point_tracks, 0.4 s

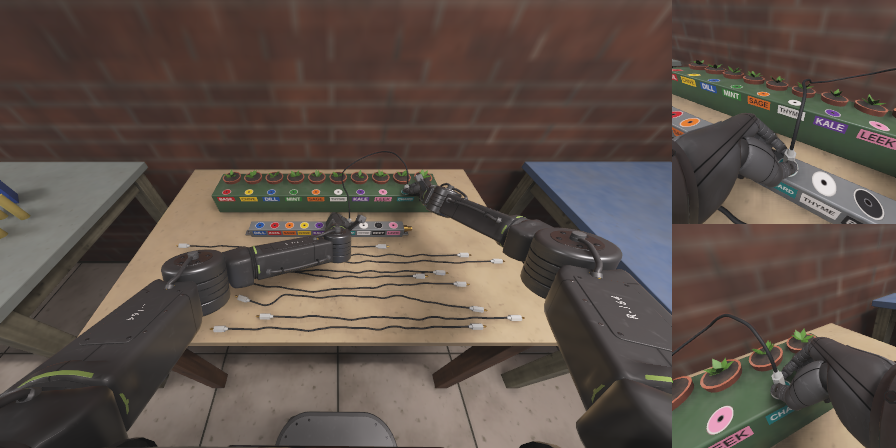R 241 -117 804, -56 3 83, 67 -56 48, 0, tips 14 32 103, 13 52 105, 5 38 52, -9 36 47, -18 36 42. L 40 -4 756, 54 7 84, 66 58 -47, 1, tips 14 -31 104, 13 -51 106, 5 -38 52, -9 -36 47, -19 -35 43. Base. Camera 1407, 0 -68 -73
0: (438.2, 182.5, 0.705)
1: (404.1, 190.0, 0.799)
2: (407.2, 187.1, 0.809)
3: (0.014, 0.032, 0.103)
4: (0.013, 0.052, 0.105)
5: (0.005, 0.038, 0.052)
6: (-0.009, 0.036, 0.047)
7: (-0.018, 0.036, 0.042)
10: (326.2, 218.8, 0.656)
11: (349.8, 223.7, 0.751)
12: (345.4, 220.0, 0.761)
13: (0.014, -0.031, 0.104)
14: (0.013, -0.051, 0.106)
15: (0.005, -0.038, 0.052)
16: (-0.009, -0.036, 0.047)
17: (-0.019, -0.035, 0.043)
base: (0.000, 0.000, 0.000)

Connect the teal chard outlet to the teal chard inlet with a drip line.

0: (437.1, 185.6, 0.712)
1: (403.5, 192.7, 0.807)
2: (406.6, 189.8, 0.817)
3: (0.017, 0.059, 0.089)
4: (0.019, 0.022, 0.089)
10: (326.4, 219.6, 0.656)
11: (349.9, 224.3, 0.752)
12: (345.6, 220.7, 0.761)
13: (0.018, -0.058, 0.089)
14: (0.019, -0.019, 0.088)
16: (-0.009, -0.036, 0.046)
17: (-0.018, -0.035, 0.043)
